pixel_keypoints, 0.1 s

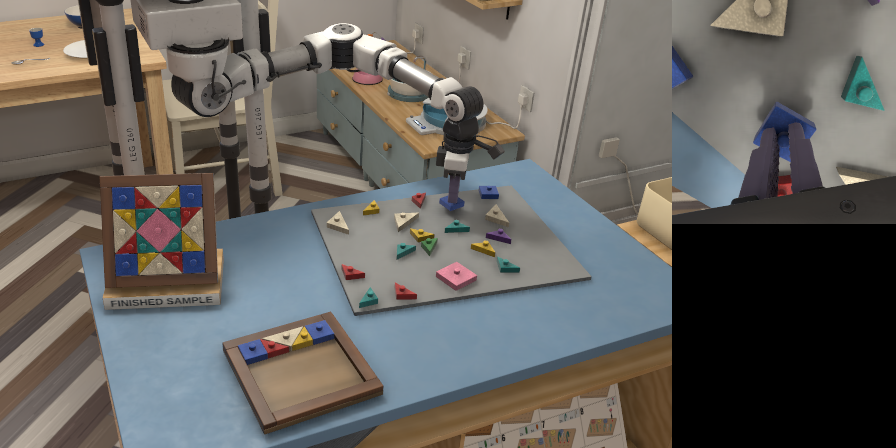R 266 -65 1729, -1 84 55, -23 53 -82, 11. Base. Camera 936, 1 -84 -54

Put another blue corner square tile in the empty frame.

R617381481612450479611457484
